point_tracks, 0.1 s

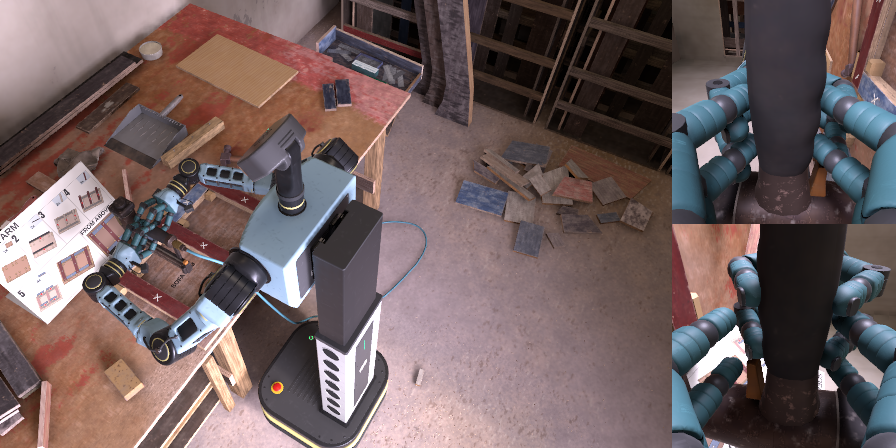R -569 10 1692, -51 79 -34, -11 -44 -89, 58, tips 19 -37 131, 19 37 131, -19 37 131, -19 -37 131. L -557 17 1678, 48 -72 49, 6 59 81, 33, tips 18 25 130, 19 -24 130, -19 -22 130, -19 24 130. Base. Camera 2382, -1 -59 -81
0: (170.0, 195.4, 1.732)
1: (151.0, 232.0, 1.726)
2: (140.5, 220.6, 1.657)
3: (0.019, -0.037, 0.131)
4: (0.019, 0.037, 0.131)
5: (-0.019, 0.037, 0.131)
6: (-0.019, -0.037, 0.131)
10: (121.3, 259.3, 1.619)
11: (151.0, 233.9, 1.699)
12: (145.2, 223.7, 1.657)
13: (0.018, 0.025, 0.130)
14: (0.019, -0.024, 0.130)
15: (-0.019, -0.022, 0.130)
16: (-0.019, 0.024, 0.130)
base: (0.000, 0.000, 0.000)

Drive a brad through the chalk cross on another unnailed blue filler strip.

0: (170.6, 196.2, 1.734)
1: (151.6, 232.8, 1.729)
2: (141.1, 221.4, 1.660)
5: (-0.019, 0.038, 0.132)
10: (122.3, 260.9, 1.626)
11: (151.4, 234.3, 1.700)
12: (146.7, 226.7, 1.670)
13: (0.019, -0.008, 0.115)
14: (0.019, 0.022, 0.101)
15: (-0.019, 0.024, 0.095)
16: (-0.020, -0.024, 0.098)
